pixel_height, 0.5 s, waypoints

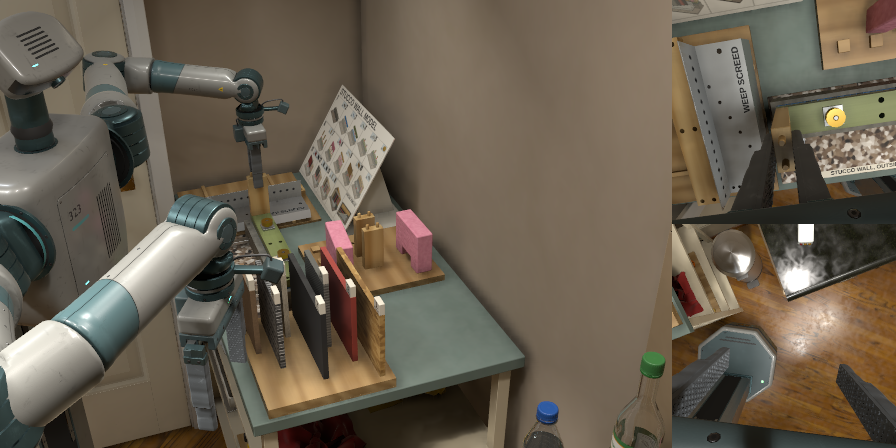R -184 766 869, 0 100 0, -19 0 -98, 128. L -239 965 1877, 0 100 0, 30 0 -95, 19. Base. Camera 1146, -2 51 86, 100 4 0

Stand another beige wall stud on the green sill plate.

R223385380 L256178185499500501513 B500500500
